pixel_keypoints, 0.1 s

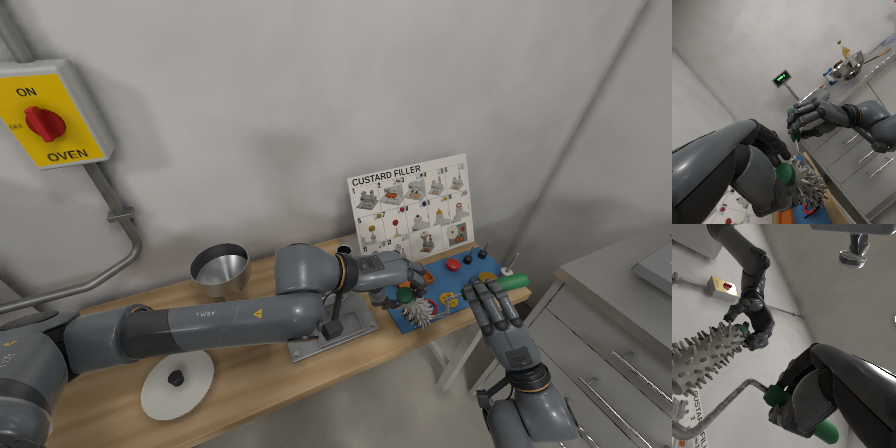R 264 131 534, -14 -74 66, -48 -53 -70, 19, tips 17 25 124, 25 60 125, 6 60 125, -14 61 121. L 127 135 528, 46 58 67, -83 54 11, 37, tips 17 -20 123, 26 -74 125, 6 -74 124, -13 -40 67. Base. Camera 670, 0 -77 -64

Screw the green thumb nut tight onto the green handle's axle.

R672700499638605490637597508t506534487i499483494m500490495r499496499 L545560501557625483576584520t500500500i500500500m500500500r500500499 B500500500
